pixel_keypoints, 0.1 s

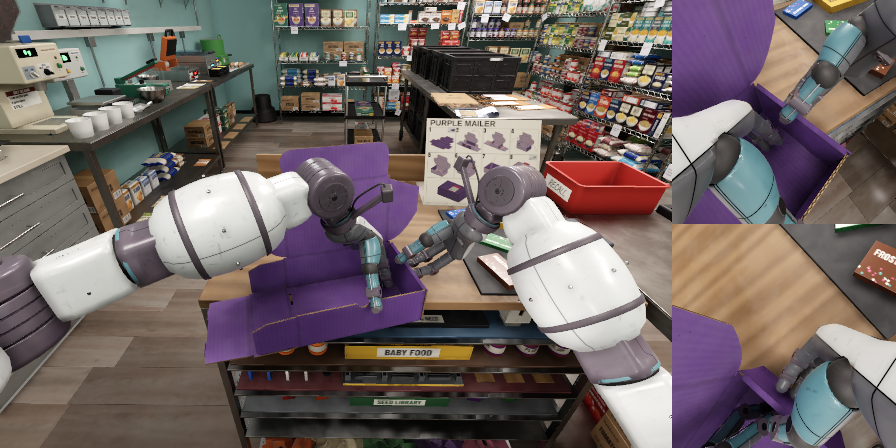R 154 81 708, -84 48 24, 46 42 79, 32, tips 22 32 153, 30 83 155, 6 85 154. L 88 133 658, 27 96 5, -25 12 -96, 119, tips 22 12 152, 30 -127 154, 6 -131 154. Base. Head 0 31. Camera 514, 0 -85 -52

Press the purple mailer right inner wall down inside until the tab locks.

R623508504568540499576554507t500500501i500502500m500501500 L527513507538615501547585502t500500500i500497499m500500500 B500500500
